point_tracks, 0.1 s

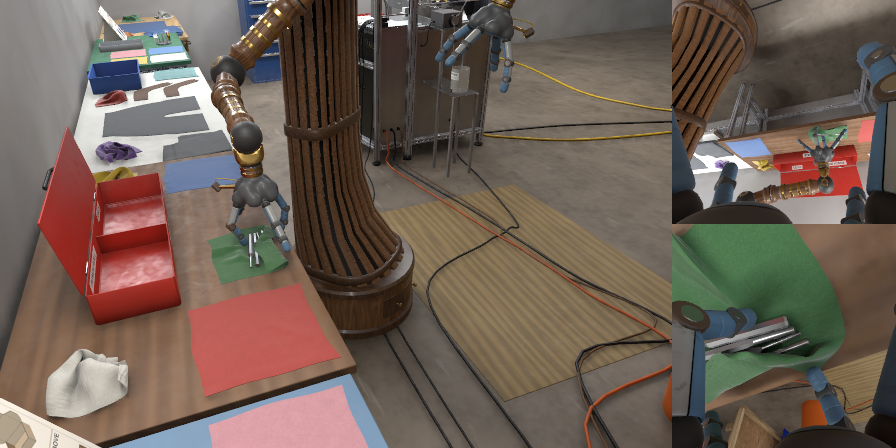R -209 27 1406, 7 89 46, 82 -32 48, 91, tips 0 -55 179, 146 0 157, 0 56 179, -146 0 158. L 385 -436 1419, -31 82 47, 70 54 -47, 195, tips 0 110 179, 146 0 157, 0 -110 179, -146 0 157. Base. Camera 1599, -3 -86 -51
0: (254.6, 193.8, 1.351)
1: (242.9, 239.2, 1.379)
2: (278.0, 226.3, 1.433)
3: (0.000, -0.055, 0.179)
4: (0.146, 0.000, 0.157)
5: (0.000, 0.056, 0.179)
6: (-0.146, 0.000, 0.158)
10: (489.4, 27.6, 1.362)
11: (502.6, 85.5, 1.369)
12: (439.8, 55.8, 1.470)
13: (0.000, 0.110, 0.179)
14: (0.146, 0.000, 0.157)
15: (0.000, -0.110, 0.179)
16: (-0.146, 0.000, 0.157)
base: (0.000, 0.000, 0.000)

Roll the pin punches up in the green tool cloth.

0: (259.4, 191.8, 1.354)
1: (242.9, 236.4, 1.375)
2: (279.2, 226.7, 1.435)
5: (0.000, 0.060, 0.180)
6: (-0.146, 0.000, 0.157)
10: (489.5, 27.6, 1.362)
11: (502.6, 85.5, 1.369)
12: (439.8, 55.8, 1.470)
14: (0.146, 0.000, 0.158)
